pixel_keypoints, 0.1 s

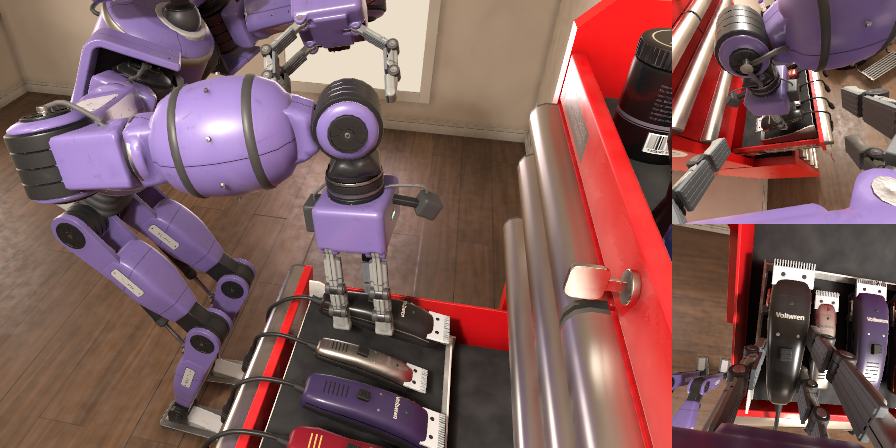R 40 100 700, 11 84 53, -29 54 -79, 42. L -1 -147 693, 4 97 -24, -98 9 17, 128. Camera 619, 1 -80 -60

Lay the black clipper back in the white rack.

R534516511539610507530651518 L494198500
